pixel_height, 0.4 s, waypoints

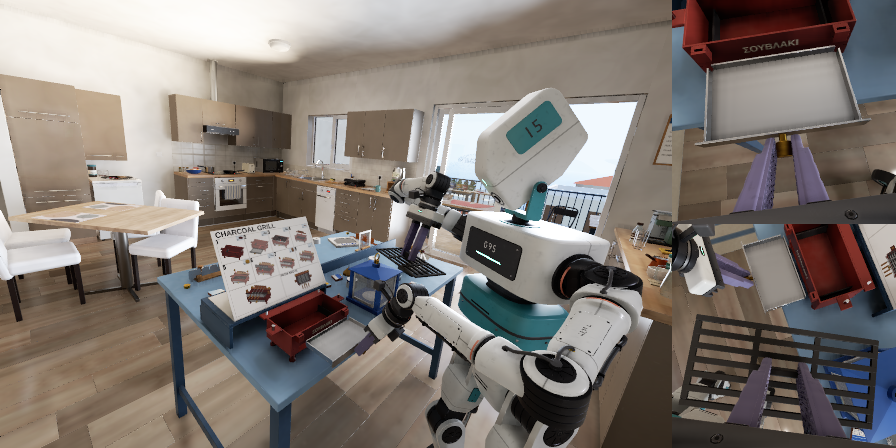R 271 324 893, -27 96 -10, -35 0 94, 32. L 118 554 704, -36 87 34, 68 -1 74, 19. Base. Camera 644, 2 25 97, 100 -7 0

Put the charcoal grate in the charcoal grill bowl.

R408253322500500500468 L357353060500500502481 B500500500
